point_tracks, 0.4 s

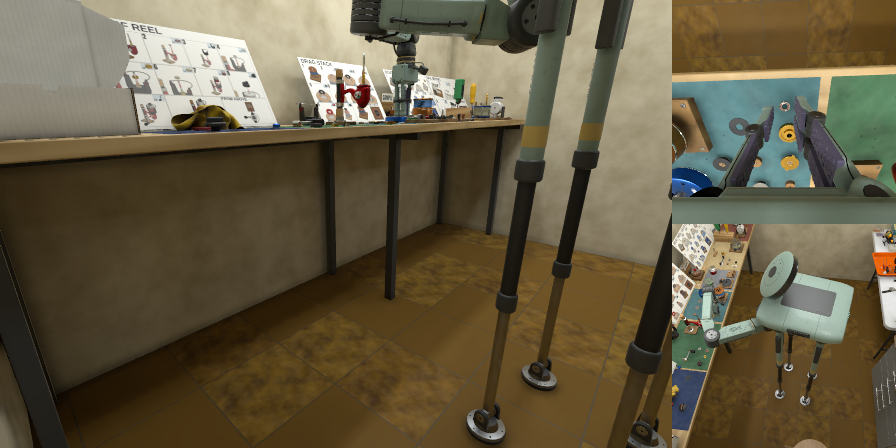R 242 -405 1198, 1 95 30, -72 22 -65, 26. Base. Camera 802, -2 -95 -30
0: (404.3, 73.2, 1.162)
1: (406.5, 109.8, 1.213)
2: (398.8, 109.7, 1.183)
base: (0.000, 0.000, 0.000)

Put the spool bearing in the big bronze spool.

0: (403.6, 78.4, 1.168)
1: (405.8, 114.6, 1.219)
2: (398.1, 114.7, 1.189)
